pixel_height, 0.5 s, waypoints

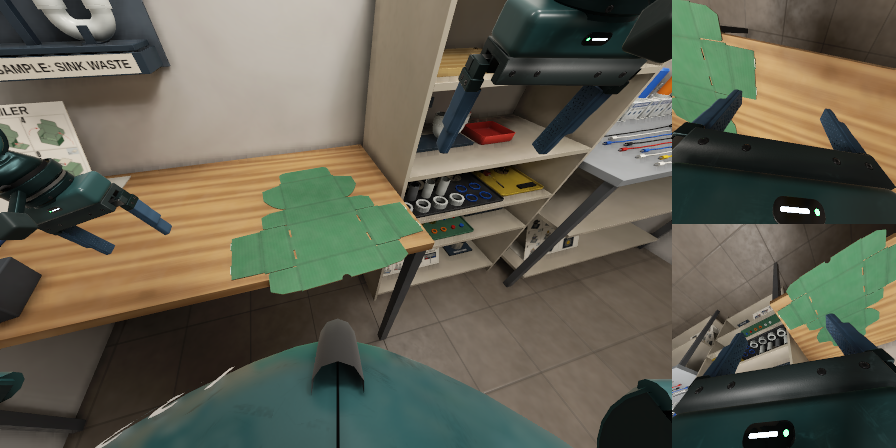R 192 119 260, -1 98 22, -100 -1 0, 110. L -369 306 272, 24 96 14, -95 27 -17, 110. Base. Head 0 45. Camera 459, 0 71 71, 100 0 0

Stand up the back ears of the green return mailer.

R495140340 L248212121524511514500
